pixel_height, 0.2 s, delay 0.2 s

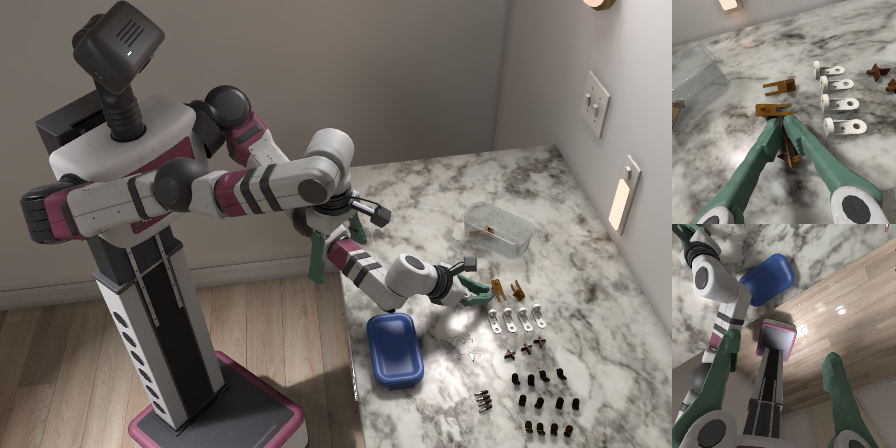R -50 799 800, 0 100 0, -63 0 -77, 100. L 242 1082 946, 79 57 21, 25 0 -97, 3. Camera 1104, -4 67 74, 100 7 0

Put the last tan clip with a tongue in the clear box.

R337254305 L483289036500500500497
